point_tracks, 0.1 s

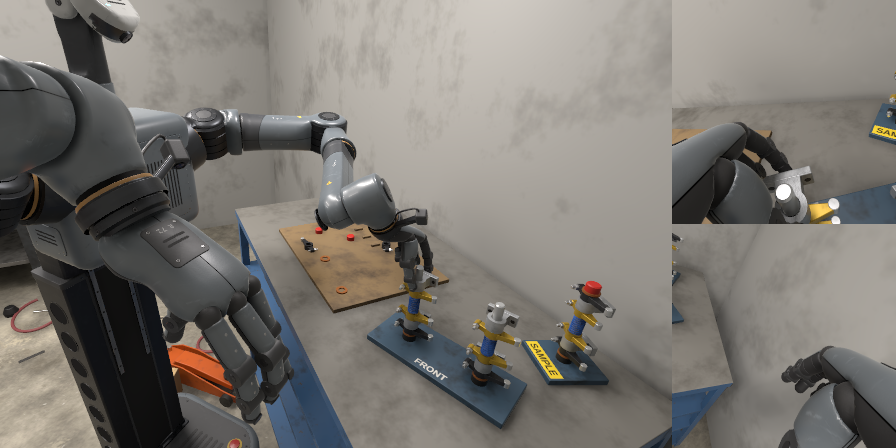R -104 116 335, -3 90 44, 90 22 -38, 96, tips 17 -13 122, 29 106 123, 6 107 125, -18 107 121. L 167 108 750, 21 95 21, -53 29 -80, 28, tips 17 -16 123, 26 -77 125, 6 -45 64, -14 -43 57. Base. Camera 586, 3 -90 -44
0: (204.0, 234.5, 0.282)
1: (173.5, 330.1, 0.357)
2: (273.8, 375.1, 0.313)
3: (0.017, -0.013, 0.122)
4: (0.029, 0.106, 0.123)
5: (0.006, 0.107, 0.125)
6: (-0.018, 0.107, 0.121)
10: (406.8, 219.9, 0.725)
11: (412.8, 281.3, 0.730)
12: (421.1, 271.6, 0.769)
13: (0.017, -0.016, 0.123)
14: (0.026, -0.077, 0.125)
15: (0.006, -0.045, 0.064)
16: (-0.014, -0.043, 0.057)
base: (0.000, 0.000, 0.000)

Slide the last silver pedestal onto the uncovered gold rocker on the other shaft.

0: (203.3, 234.3, 0.282)
1: (173.0, 330.0, 0.357)
2: (273.3, 374.9, 0.313)
10: (406.5, 219.7, 0.724)
11: (413.8, 279.5, 0.736)
12: (419.5, 272.9, 0.762)
13: (0.020, -0.036, 0.119)
14: (0.024, -0.056, 0.120)
15: (0.006, -0.045, 0.063)
16: (-0.013, -0.043, 0.057)
